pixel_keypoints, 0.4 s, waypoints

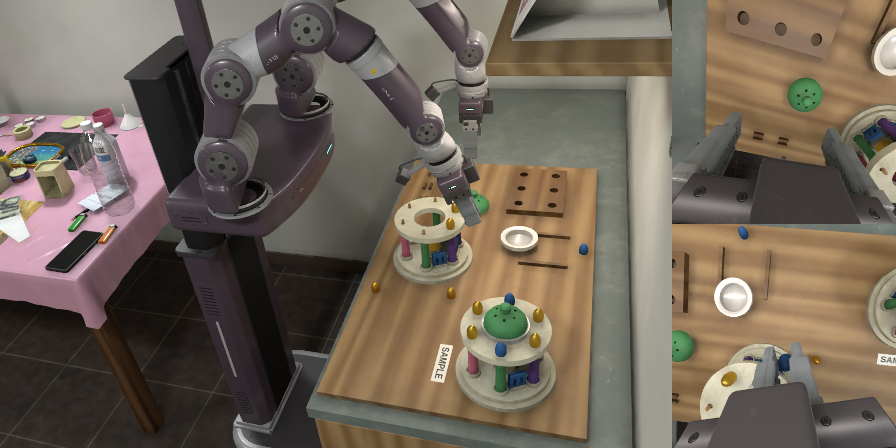R 265 -18 1280, 47 72 50, -5 59 -80, 17. L 315 -189 1508, 14 80 58, -25 60 -76, 94. Base. Camera 944, -14 -80 -58

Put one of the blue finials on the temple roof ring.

R565415516588477514591489519 L634305500633395500637358500 B500500500
